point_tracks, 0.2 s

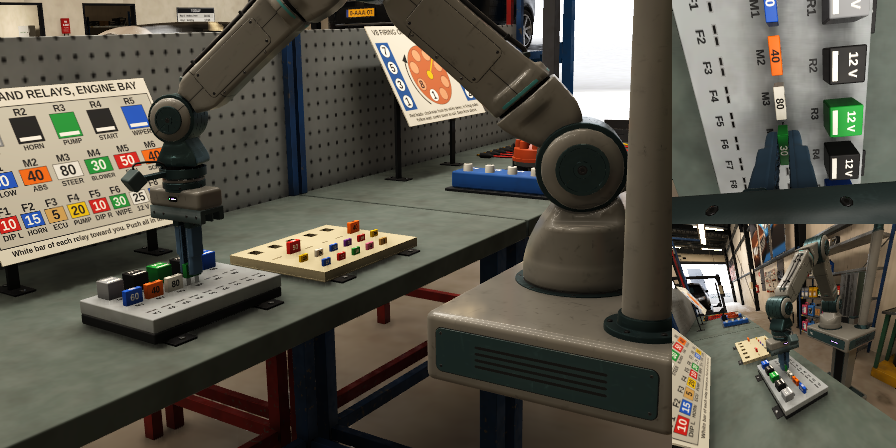R -219 63 1263, 5 98 22, -79 -10 61, 8. Base. Camera 1247, -4 -98 -22
0: (183.6, 186.4, 1.237)
1: (196.5, 265.6, 1.254)
2: (184.0, 263.3, 1.271)
base: (0.000, 0.000, 0.000)

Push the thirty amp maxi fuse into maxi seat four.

0: (184.5, 193.8, 1.239)
1: (196.8, 272.7, 1.257)
2: (185.5, 270.5, 1.272)
